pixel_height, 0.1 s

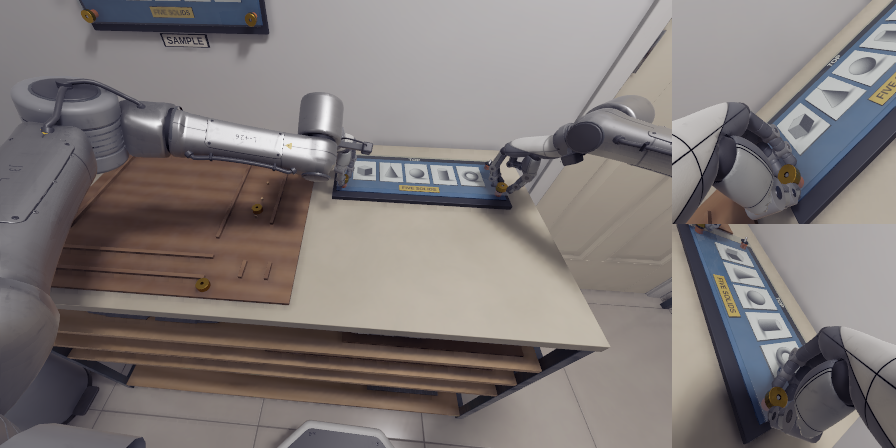R 408 462 538, 2 100 -1, -56 2 83, 16, tips 16 35 134, 26 70 135, 7 66 134, -10 43 64. L 18 463 570, -1 100 0, -29 -1 -96, 17, tips 16 -34 134, 26 -68 135, 6 -67 135, -11 -44 65. Base. Camera 509, 0 75 66, 100 0 0

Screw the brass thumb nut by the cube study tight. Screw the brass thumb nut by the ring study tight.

R503183048501545501485t501513496i498492498m499497499r500501498 L342175048500545498485t501486495i499509497m500507497r500500497 B500500500
